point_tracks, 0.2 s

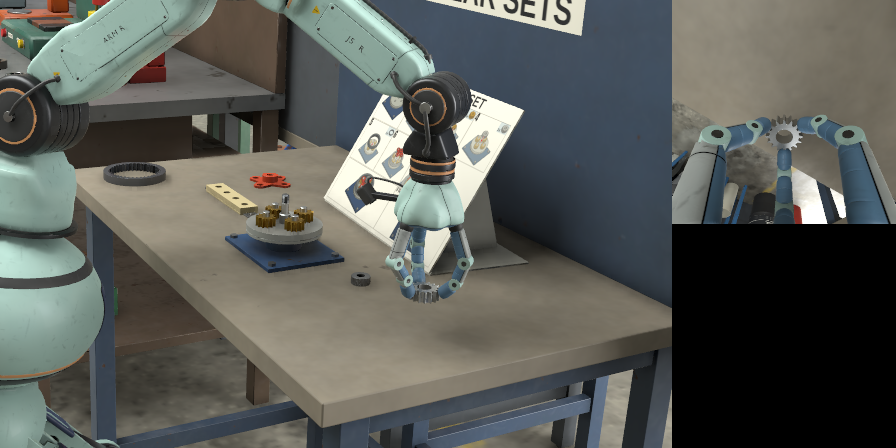R 119 82 1466, -5 95 31, 79 -15 59, 37, tips 0 -25 146, 23 13 146, -25 15 146. Base. Camera 619, 5 -95 -32
0: (428.9, 198.7, 1.429)
1: (406.5, 287.2, 1.449)
2: (438.0, 279.3, 1.483)
3: (0.000, -0.025, 0.146)
4: (0.023, 0.013, 0.146)
5: (-0.025, 0.015, 0.146)
base: (0.000, 0.000, 0.000)

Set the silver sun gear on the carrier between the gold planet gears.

0: (418.3, 163.3, 1.440)
1: (400.5, 250.6, 1.464)
2: (423.6, 245.4, 1.490)
3: (0.000, -0.017, 0.143)
4: (0.012, 0.007, 0.142)
5: (-0.013, 0.008, 0.142)
